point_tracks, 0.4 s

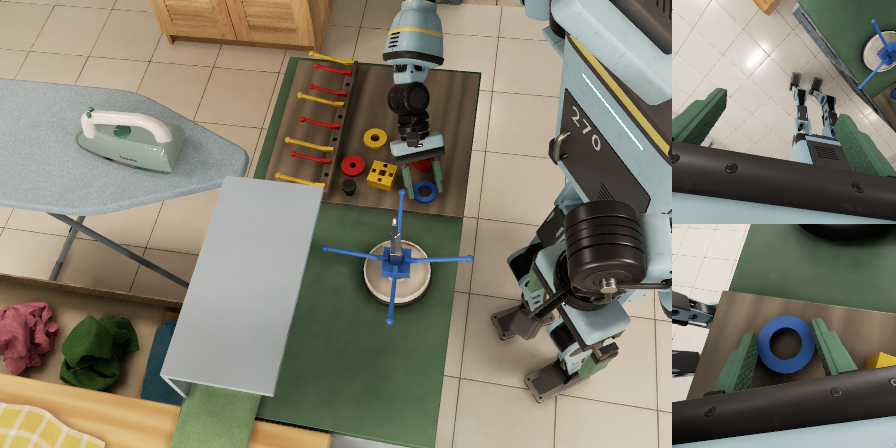R 201 -77 1521, 21 94 26, -98 22 -2, 55. L 278 124 828, 10 49 87, -37 -79 49, 110. Base. Camera 1323, -10 -49 -87
0: (414.5, 137.1, 1.489)
1: (440.0, 185.4, 1.521)
2: (407.8, 192.6, 1.520)
10: (582.6, 283.6, 0.724)
11: (534.1, 280.0, 0.860)
12: (590.3, 371.6, 0.796)
base: (0.000, 0.000, 0.000)

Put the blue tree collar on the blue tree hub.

0: (413.7, 123.8, 1.440)
1: (438.1, 174.3, 1.472)
2: (409.0, 181.0, 1.471)
10: (582.3, 283.5, 0.724)
11: (533.8, 280.0, 0.860)
12: (590.0, 371.6, 0.796)
